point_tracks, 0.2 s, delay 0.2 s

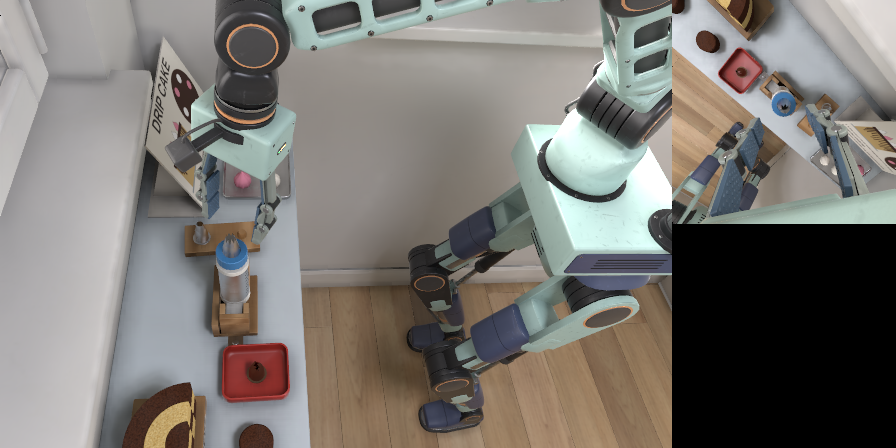R -130 -11 698, -20 60 78, -88 -45 12, 63. Camera 816, 11 -59 -80
0: (240.4, 149.2, 0.605)
1: (262.3, 228.6, 0.693)
2: (207.5, 200.0, 0.703)

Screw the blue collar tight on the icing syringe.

0: (295.8, 127.0, 0.607)
1: (298.3, 210.7, 0.696)
2: (233.9, 181.8, 0.686)
